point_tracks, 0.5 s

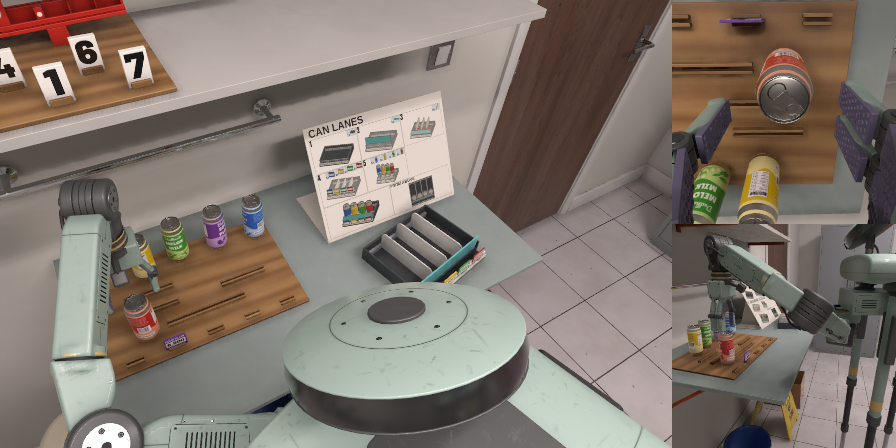R -399 133 939, -4 69 72, -88 31 -35, 77. Base. Camera 948, 4 -69 -72
0: (112.1, 251.3, 0.852)
1: (155.2, 282.7, 0.956)
2: (103.8, 300.5, 0.922)
base: (0.000, 0.000, 0.000)

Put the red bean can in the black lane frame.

0: (118.4, 265.4, 0.879)
1: (159.5, 293.9, 0.983)
2: (109.9, 311.9, 0.949)
